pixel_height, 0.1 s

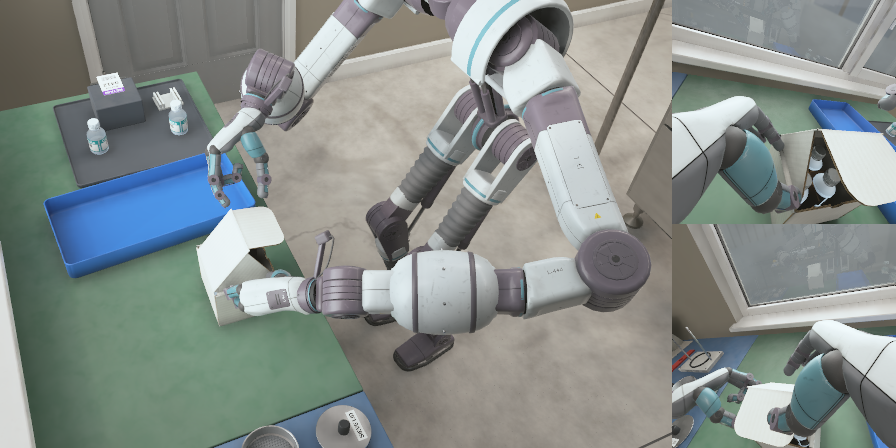R -132 986 1000, 27 70 -66, -93 0 -38, 34, tips 21 21 153, 21 96 154, 8 54 93. L -108 1112 874, -29 66 69, 91 -4 41, 39, tips 21 -17 153, 22 -98 155, 9 -54 92. Base. Camera 1234, 4 73 68, 100 -5 0

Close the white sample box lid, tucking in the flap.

R242193248500500500499t500500500i500500500m500500500 L252284116500500498501t500500500i498499500m500500500 B500500500
